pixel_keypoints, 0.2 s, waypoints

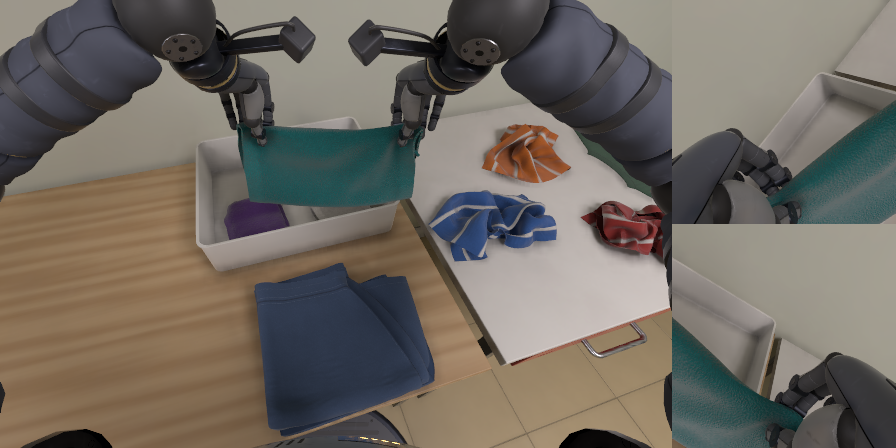R 105 -136 459, 0 60 80, -8 -80 60, 1, tips 18 41 123, 23 58 126, 4 57 125, -13 51 122, -28 53 109. L -115 -137 458, 0 61 79, -7 79 -61, 4, tips 17 -41 123, 22 -60 126, 4 -59 125, -13 -53 122, -27 -54 109. Base. Head 0 53. Camera 1410, 0 -61 -80

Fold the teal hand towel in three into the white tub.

R585246499568373502566363496t500525488i497482493m500491496r500500500l500500500 L406243499423373502427361496t503473487i498519493m501509496r500500500l500500500 B500500549 E500501
